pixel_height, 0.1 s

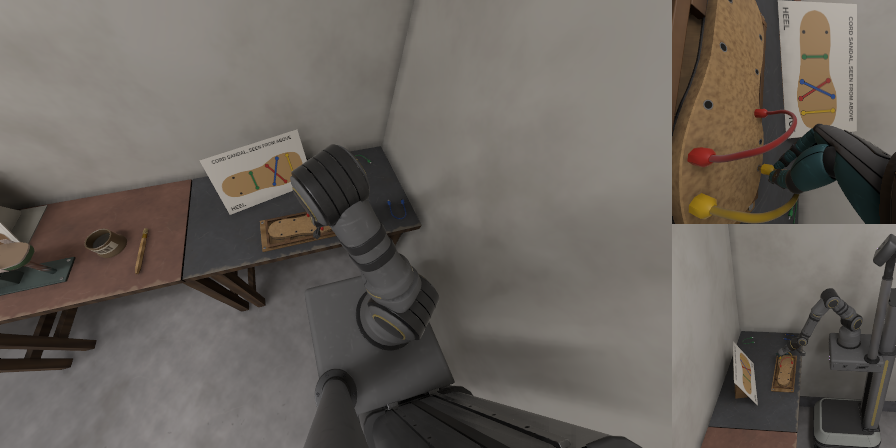R -38 679 482, 41 82 40, -70 0 72, 0, tips 13 33 105, 14 46 106, 6 37 58. Base. Camera 740, 0 86 51, 100 0 0

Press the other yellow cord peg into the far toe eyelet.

R325206054500500500501t501508497i501492497m500500500
